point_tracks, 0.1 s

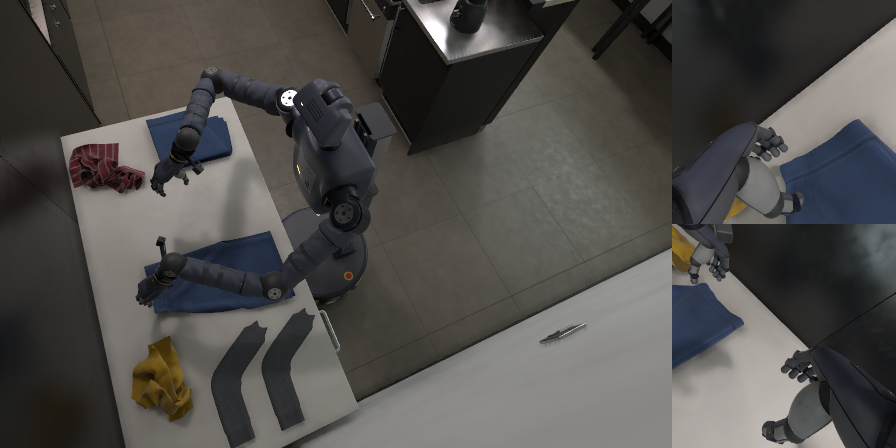R -572 -129 1402, -11 42 90, -83 46 -32, 69, tips 15 4 125, 21 89 125, 4 89 126, -13 90 122, -28 92 108. L -599 225 1339, -7 41 91, 91 -36 23, 58, tips 15 -10 125, 21 -83 125, 4 -84 125, -12 -84 122, -27 -83 111. Base. Camera 2252, 11 -41 -90
0: (163.9, 168.2, 1.294)
1: (185.3, 181.2, 1.416)
2: (161.1, 192.2, 1.388)
3: (0.015, 0.004, 0.125)
4: (0.021, 0.089, 0.125)
5: (0.004, 0.089, 0.126)
6: (-0.013, 0.090, 0.122)
7: (-0.028, 0.092, 0.108)
10: (144.6, 279.8, 1.230)
11: (169.2, 285.1, 1.348)
12: (145.8, 294.3, 1.330)
13: (0.015, -0.010, 0.125)
14: (0.021, -0.083, 0.125)
15: (0.004, -0.084, 0.125)
16: (-0.012, -0.084, 0.122)
17: (-0.027, -0.083, 0.111)
base: (0.000, 0.000, 0.000)

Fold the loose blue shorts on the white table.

0: (163.9, 168.2, 1.294)
1: (185.3, 181.2, 1.416)
2: (161.0, 192.2, 1.388)
3: (0.015, 0.005, 0.125)
4: (0.021, 0.088, 0.125)
7: (-0.027, 0.092, 0.109)
10: (140.3, 278.0, 1.258)
11: (164.4, 283.3, 1.376)
12: (142.8, 291.6, 1.359)
13: (0.015, -0.015, 0.125)
14: (0.021, -0.081, 0.125)
15: (0.004, -0.082, 0.125)
17: (-0.028, -0.085, 0.109)
